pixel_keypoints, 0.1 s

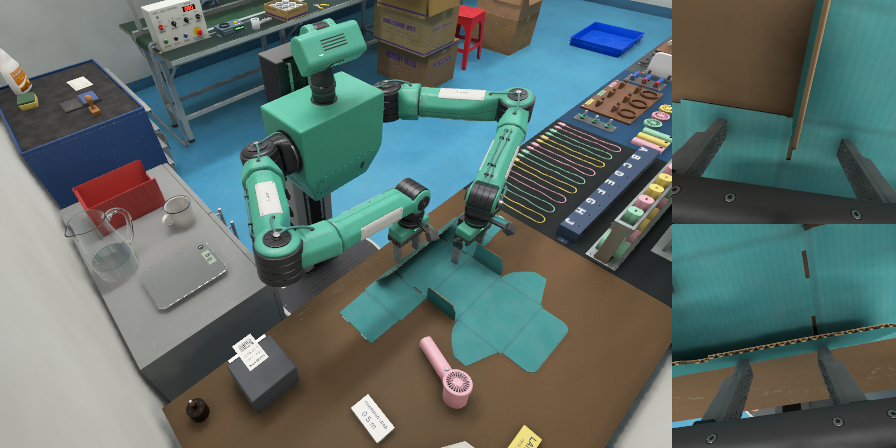R 201 78 1117, 7 71 70, -76 49 -42, 63. L 394 76 1176, 5 70 72, -76 49 -43, 108. Base. Camera 931, -5 -69 -72

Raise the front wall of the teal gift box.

R561492503569524505547549502 L637496505614556503642521506 B500500500
